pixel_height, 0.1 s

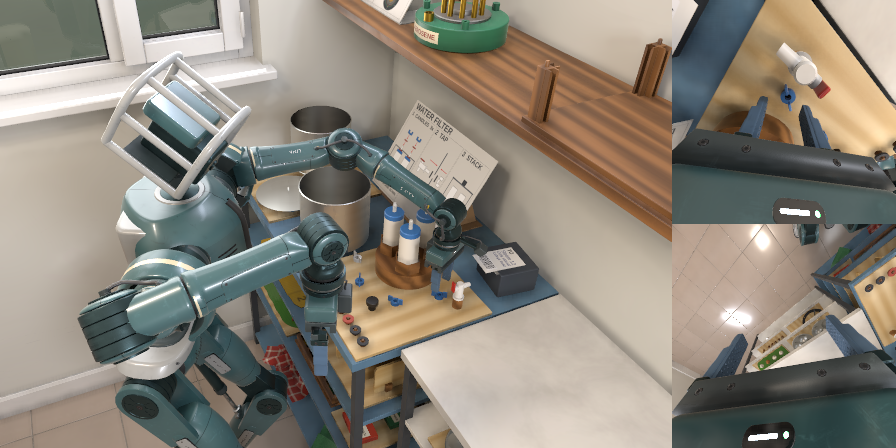R -19 758 718, 0 100 0, 6 0 100, 110. L 268 1049 1195, 0 100 1, -62 1 -78, 45. Base. Camera 1108, 0 59 81, 100 0 0

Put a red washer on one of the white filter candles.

R323339350 L440284050500500500497 B500500500
